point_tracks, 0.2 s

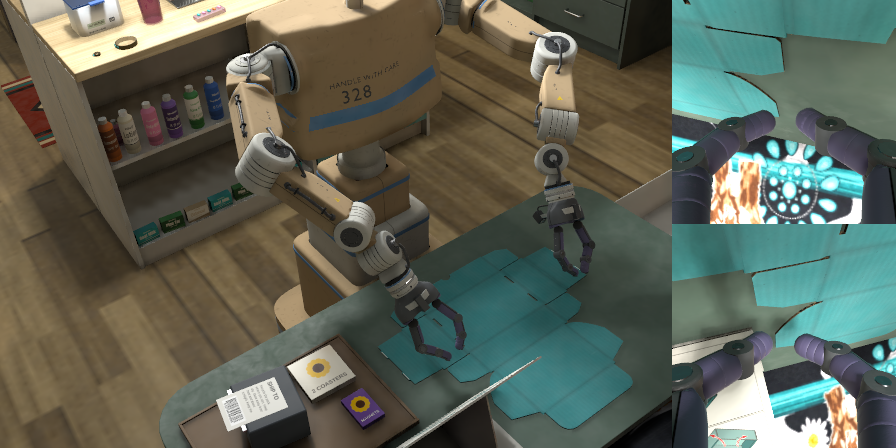R 222 239 1460, 60 78 14, 76 -62 17, 14, tips 0 -16 145, 0 15 145. L 507 94 1590, 23 97 -4, 84 -18 52, 13, tips 0 16 144, 0 -13 145. Base. Camera 1196, -9 -77 -64
0: (414.0, 299.4, 1.444)
1: (444.4, 353.4, 1.457)
2: (457.4, 341.9, 1.463)
3: (0.000, -0.016, 0.145)
4: (0.000, 0.015, 0.145)
10: (563.6, 212.0, 1.595)
11: (582.9, 266.2, 1.598)
12: (572.3, 269.5, 1.581)
13: (0.000, 0.016, 0.144)
14: (0.000, -0.013, 0.145)
base: (0.000, 0.000, 0.000)

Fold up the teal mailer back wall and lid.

0: (413.8, 302.6, 1.445)
1: (446.8, 354.6, 1.458)
2: (455.9, 346.5, 1.462)
3: (0.000, -0.010, 0.143)
4: (0.000, 0.006, 0.142)
10: (563.4, 215.3, 1.596)
11: (580.7, 270.1, 1.596)
12: (574.5, 272.0, 1.585)
13: (0.000, 0.006, 0.141)
14: (0.000, -0.001, 0.140)
